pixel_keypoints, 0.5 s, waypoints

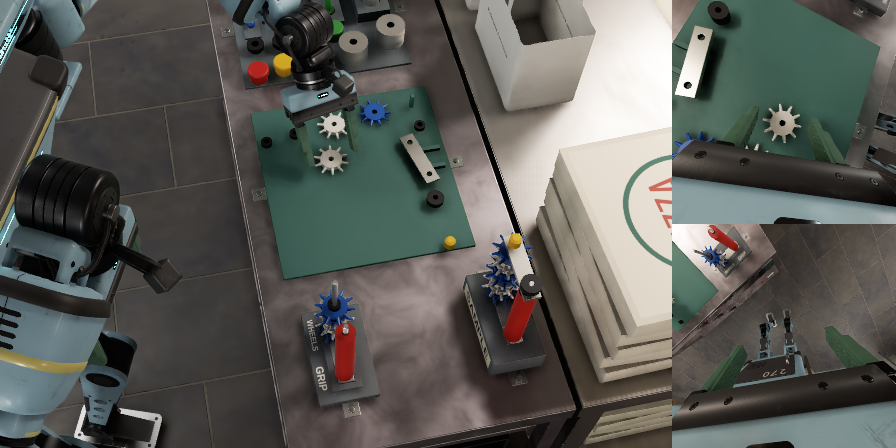R -236 86 1034, 0 51 86, -21 84 -50, 110. L -7 -120 1596, 20 86 47, -92 33 -21, 68. Base. Camera 1334, 0 -52 -86

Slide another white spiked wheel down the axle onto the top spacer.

R255536500 L479298508 B500500500
